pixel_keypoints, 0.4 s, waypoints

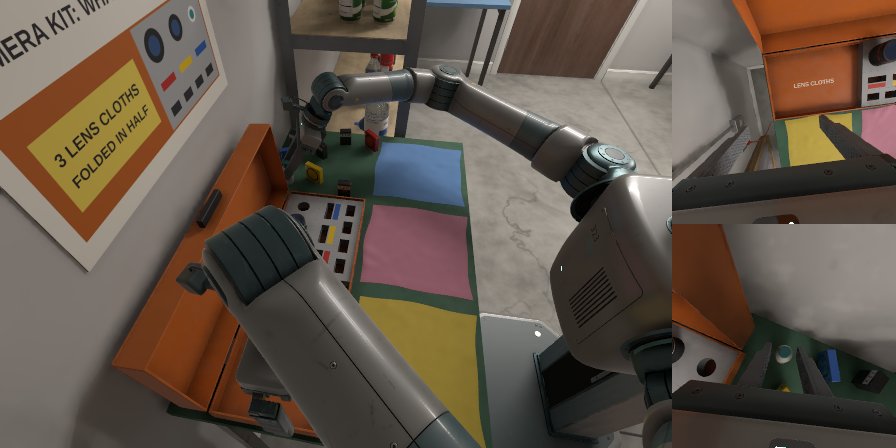R -140 -158 993, -48 61 63, -10 -76 65, 46. L -53 197 469, 2 65 76, 16 -75 64, 128. Base. Camera 1503, -2 -65 -76

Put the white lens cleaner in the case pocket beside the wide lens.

R467370502449430502449407502 L448662500471640500445809500 B500500500
